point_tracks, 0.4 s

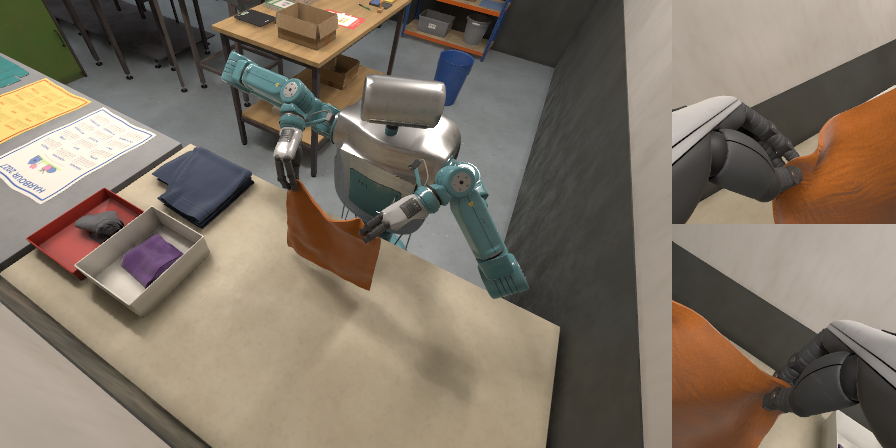R -110 -98 795, 5 88 48, -36 46 -81, 0, tips 17 40 126, 23 52 126, 5 48 125. L 75 20 738, -59 47 65, 58 -32 75, 1, tips 16 -42 123, 22 -58 125, 4 -57 125. Base. Camera 1684, 7 -61 -79
0: (285.7, 136.2, 0.738)
1: (293.4, 182.7, 0.803)
2: (289.7, 185.5, 0.787)
3: (0.017, 0.040, 0.126)
4: (0.023, 0.052, 0.126)
5: (0.005, 0.048, 0.125)
10: (404.8, 205.3, 0.659)
11: (369.3, 229.9, 0.746)
12: (364.9, 232.9, 0.730)
13: (0.016, -0.042, 0.123)
14: (0.022, -0.058, 0.125)
15: (0.004, -0.057, 0.125)
base: (0.000, 0.000, 0.000)

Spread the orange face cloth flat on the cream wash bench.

0: (287.4, 134.0, 0.739)
1: (294.1, 181.1, 0.802)
2: (290.2, 183.7, 0.786)
3: (0.018, 0.068, 0.114)
4: (0.019, 0.033, 0.118)
5: (0.005, 0.040, 0.121)
10: (405.0, 205.4, 0.663)
11: (370.0, 229.5, 0.750)
12: (365.7, 232.4, 0.735)
13: (0.018, -0.060, 0.115)
14: (0.020, -0.043, 0.120)
15: (0.005, -0.050, 0.122)
